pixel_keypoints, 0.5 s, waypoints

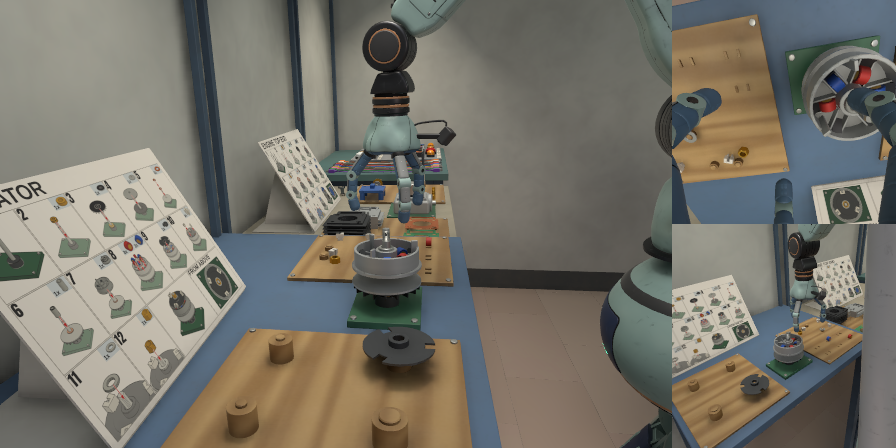R 95 -33 809, 4 96 28, -77 21 -61, 114, tips 0 -65 147, 57 33 147, -56 32 147. Base. Camera 342, -4 -96 -27

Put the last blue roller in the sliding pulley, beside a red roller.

R557373562578466540536480580t500512500i482490500m519489500
